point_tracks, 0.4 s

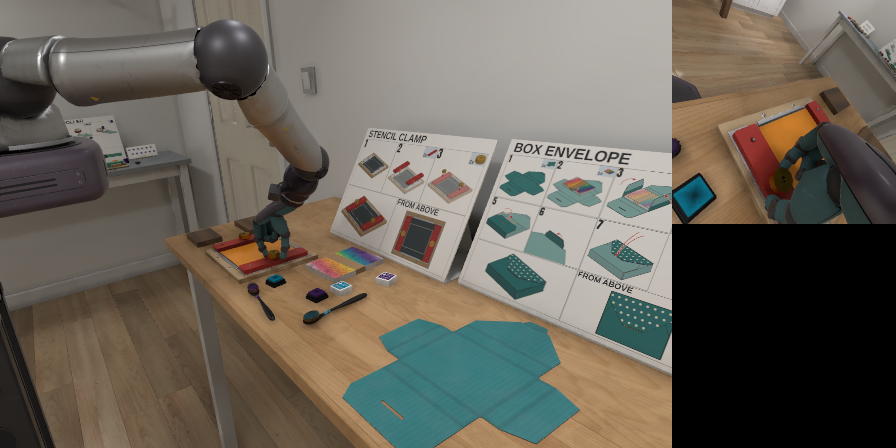R -141 65 1040, 9 94 32, -89 -7 45, 18, tips 15 24 124, 15 70 126, 6 44 74, -10 40 66, -21 39 59. Base. Camera 419, -8 -94 -32
0: (265.9, 201.1, 1.001)
1: (280.1, 252.5, 1.031)
2: (266.2, 250.8, 1.048)
3: (0.015, 0.024, 0.124)
4: (0.015, 0.070, 0.126)
5: (0.006, 0.044, 0.074)
6: (-0.010, 0.040, 0.066)
7: (-0.021, 0.039, 0.059)
base: (0.000, 0.000, 0.000)

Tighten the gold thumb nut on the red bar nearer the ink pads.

0: (266.6, 200.3, 1.004)
1: (280.0, 251.0, 1.038)
2: (266.5, 250.7, 1.046)
3: (0.015, 0.028, 0.124)
4: (0.015, 0.069, 0.125)
5: (0.006, 0.044, 0.075)
